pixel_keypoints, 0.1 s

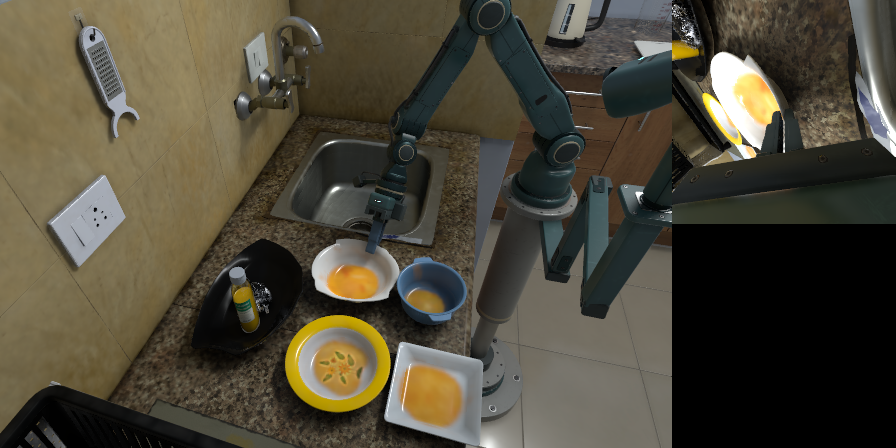R 81 53 951, -28 95 14, 40 -2 92, 5. Camera 1589, -2 -73 -68

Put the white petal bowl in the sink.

R550446488532524492535523486
